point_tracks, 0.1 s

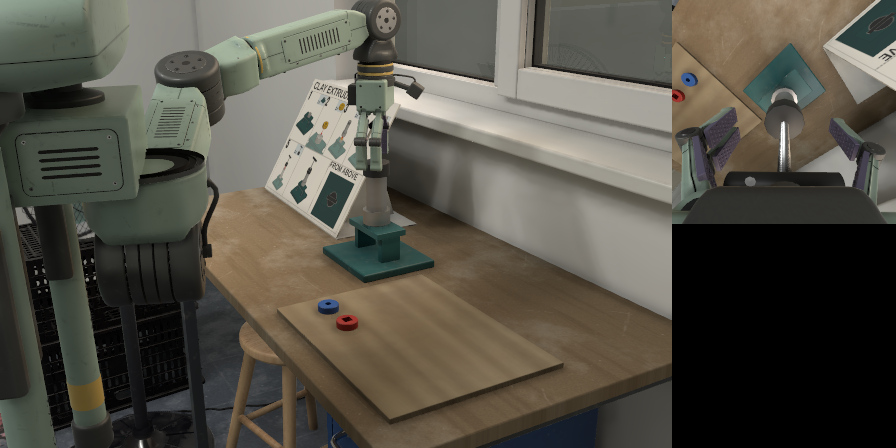R 73 -118 1365, 3 94 33, 26 -32 91, 110. Base. Camera 540, -3 -94 -33
0: (374.6, 92.0, 1.325)
1: (367.4, 167.3, 1.306)
2: (382.3, 149.8, 1.424)
base: (0.000, 0.000, 0.000)

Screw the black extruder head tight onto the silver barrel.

0: (374.5, 92.0, 1.325)
1: (384.2, 167.0, 1.304)
2: (366.9, 150.1, 1.425)
